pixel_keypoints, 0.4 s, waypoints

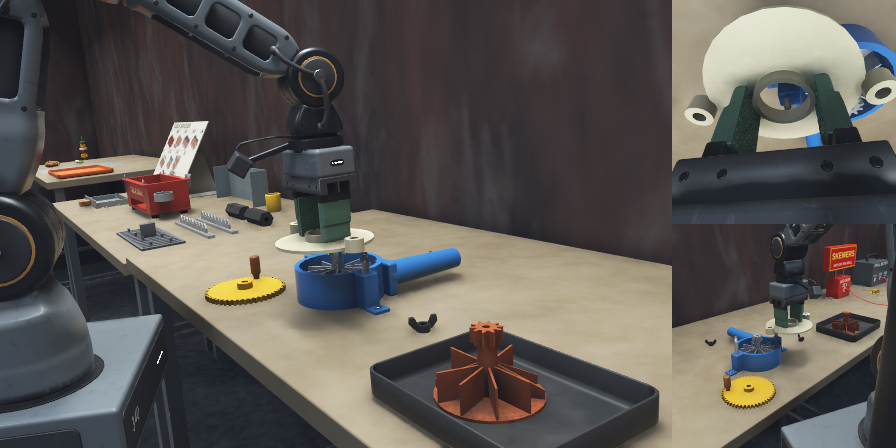R -16 5 795, 9 98 19, -51 -12 85, 50. Base. Camera 279, -8 -98 -20

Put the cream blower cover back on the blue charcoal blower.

R489355600507485607486478590 B500500500
